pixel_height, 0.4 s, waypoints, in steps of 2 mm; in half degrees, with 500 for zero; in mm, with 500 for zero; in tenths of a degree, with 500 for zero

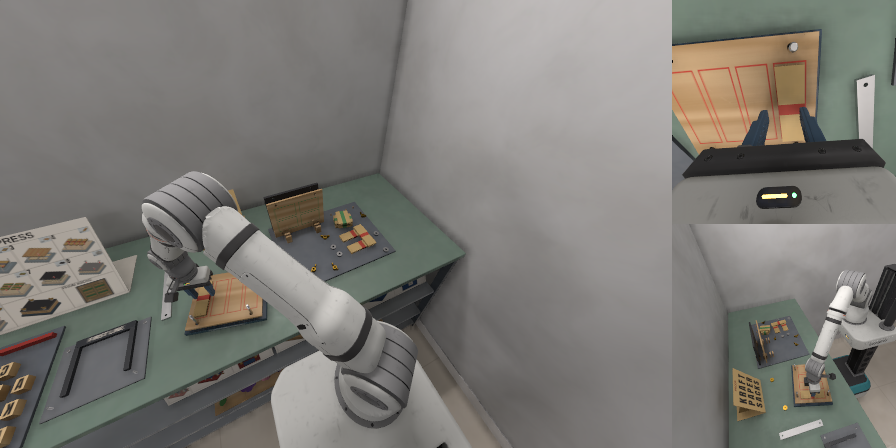R -451 711 367, 1 100 0, -98 1 -20, 44. Base. Camera 1644, 0 71 70, 100 0 0

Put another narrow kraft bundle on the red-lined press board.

R251280474500492500516 B500500500
